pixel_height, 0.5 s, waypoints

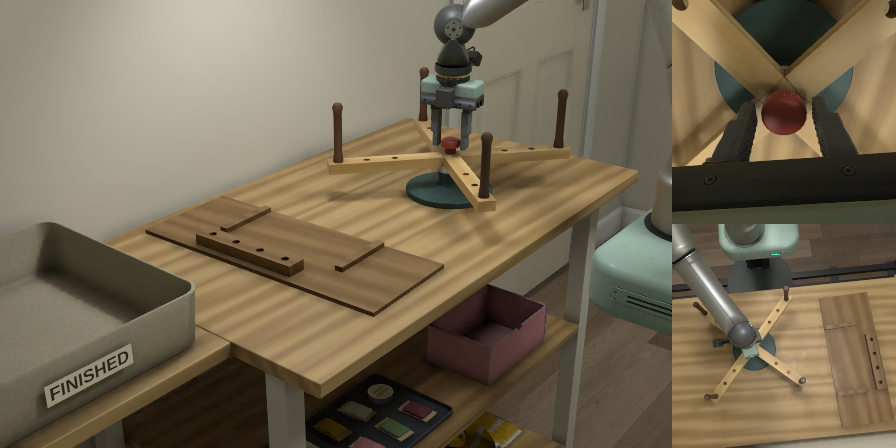R 213 578 1669, 0 100 0, 87 0 -49, 46. Base. Camera 687, -1 41 91, 100 2 0

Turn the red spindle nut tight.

R450140109500379500500 B500500500
